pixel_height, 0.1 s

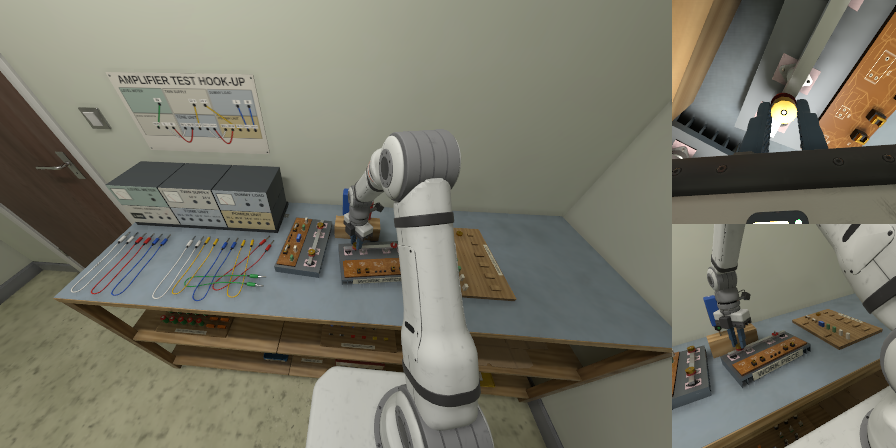R 77 642 574, 0 100 0, 57 0 -82, 25. Base. Camera 717, 0 68 73, 100 0 0

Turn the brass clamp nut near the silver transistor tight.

R355243074500500500510 B500500500
